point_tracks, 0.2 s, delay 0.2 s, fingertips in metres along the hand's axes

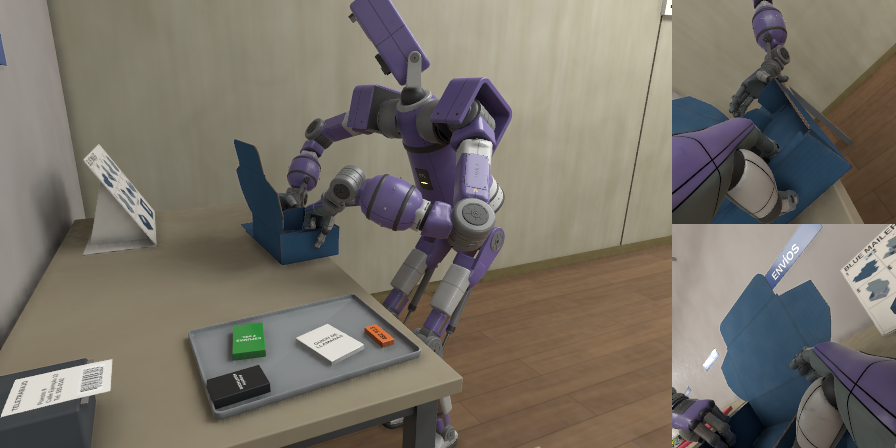R -144 -42 1375, 41 42 -81, -84 -16 -51, 96, tips 15 -27 114, 21 119 116, 4 120 117, -11 117 116. L -55 49 1186, -26 93 28, 43 37 -82, 5, tips 16 -36 123, 23 -57 123, 6 -56 124, -10 -44 56. Base. Camera 1230, -1 -96 -29
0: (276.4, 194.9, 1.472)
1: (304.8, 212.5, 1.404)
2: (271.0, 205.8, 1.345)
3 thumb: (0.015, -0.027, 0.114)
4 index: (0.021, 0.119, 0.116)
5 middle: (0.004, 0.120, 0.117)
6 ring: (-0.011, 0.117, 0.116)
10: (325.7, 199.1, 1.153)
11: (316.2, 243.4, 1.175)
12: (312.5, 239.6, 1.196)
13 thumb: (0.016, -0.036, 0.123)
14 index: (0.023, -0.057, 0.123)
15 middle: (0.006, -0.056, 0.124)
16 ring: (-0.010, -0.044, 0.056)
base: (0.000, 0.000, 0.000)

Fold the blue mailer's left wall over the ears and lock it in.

0: (276.0, 195.4, 1.470)
1: (304.4, 213.0, 1.403)
2: (270.5, 206.5, 1.344)
6 ring: (-0.013, 0.116, 0.117)
10: (324.5, 203.2, 1.154)
11: (316.6, 247.6, 1.179)
12: (312.9, 243.8, 1.199)
13 thumb: (0.016, -0.035, 0.123)
15 middle: (0.006, -0.057, 0.124)
